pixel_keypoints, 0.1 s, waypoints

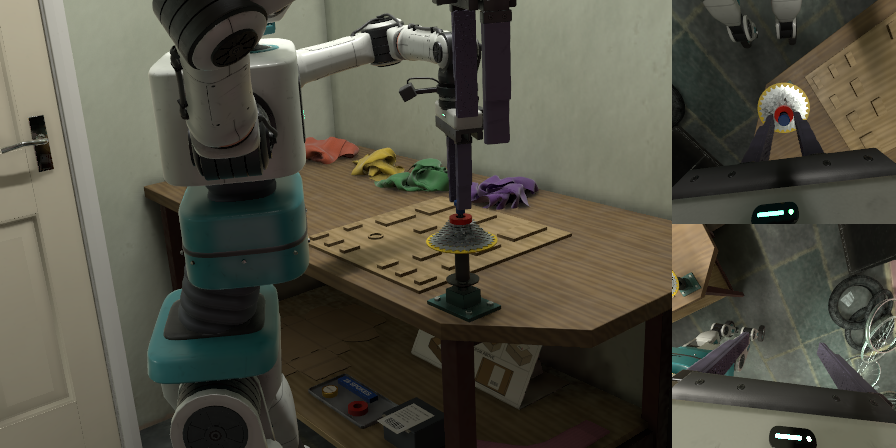R 155 -113 895, 8 95 32, 6 31 -95, 128. L 218 -45 1468, 7 94 33, -15 -32 94, 37. Base. Camera 650, -8 -94 -32

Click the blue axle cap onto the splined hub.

R640169499 L615326493611418504625438482 B500500500
